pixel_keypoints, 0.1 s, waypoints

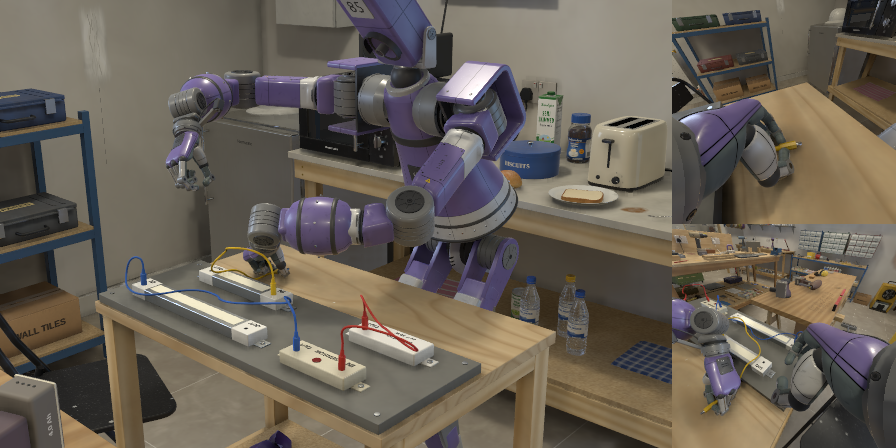R -294 -74 1894, 43 90 6, -46 28 -84, 12, tips 18 28 106, 17 66 108, 6 43 74, -10 40 66. L -127 114 1913, 37 74 56, 65 23 -73, 0, tips 18 -35 106, 19 -56 107, 6 -44 69, -10 -40 61. Base. Camera 689, -1 -95 -31

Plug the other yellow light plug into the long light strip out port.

R343375500372446501361452498t500500500i500501500m500500500r500500500 L420516499444577501441574498t500494498i501506498m500500497r500499497 B500499500
